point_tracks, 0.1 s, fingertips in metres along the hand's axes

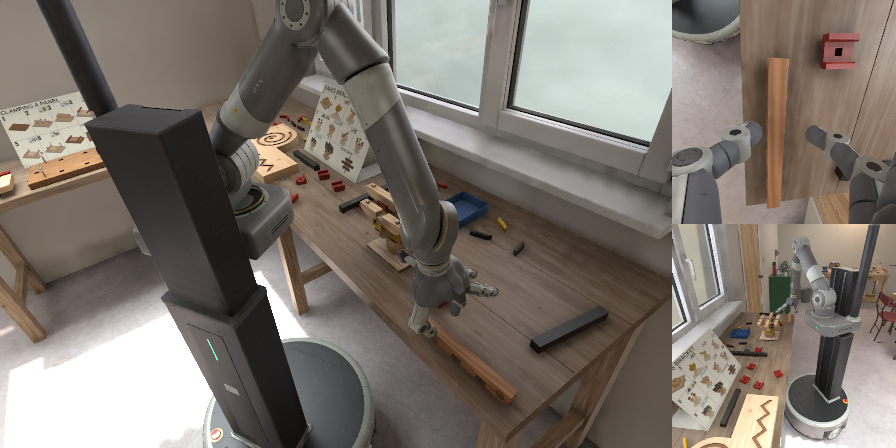R 228 201 835, 27 72 64, 79 -55 28, 48, tips 0 -37 176, 30 124 157, 0 34 178, -30 119 162. Base. Camera 754, -11 -81 -58
0: (436.6, 282.6, 0.757)
1: (430.8, 327.2, 0.825)
2: (453.5, 307.8, 0.844)
3 thumb: (0.000, -0.037, 0.176)
4 index: (0.030, 0.124, 0.157)
5 middle: (0.000, 0.034, 0.178)
6 ring: (-0.030, 0.119, 0.162)
base: (0.000, 0.000, 0.000)

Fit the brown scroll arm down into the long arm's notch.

0: (438.0, 285.6, 0.757)
1: (433.3, 329.1, 0.826)
2: (453.7, 311.5, 0.843)
3 thumb: (0.000, -0.031, 0.176)
4 index: (0.030, 0.125, 0.157)
5 middle: (0.000, 0.029, 0.178)
6 ring: (-0.030, 0.125, 0.157)
